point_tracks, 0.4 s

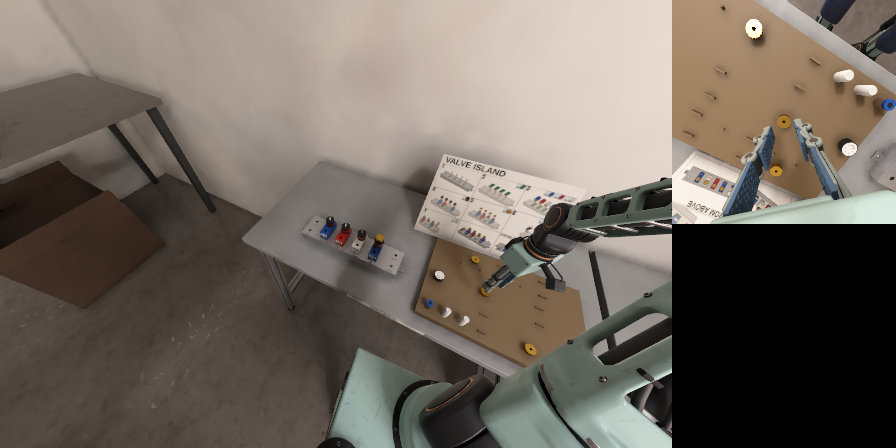R 472 176 661, 0 64 77, -96 22 -18, 36. Base. Head 24 50. Camera 694, 0 -64 -77
0: (520.6, 262.1, 0.569)
1: (502.7, 280.1, 0.666)
2: (486.9, 285.2, 0.656)
base: (0.000, 0.000, 0.000)
head: (0.413, 0.874)

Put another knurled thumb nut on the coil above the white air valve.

0: (517.1, 265.2, 0.581)
1: (500.0, 282.5, 0.678)
2: (484.4, 287.5, 0.668)
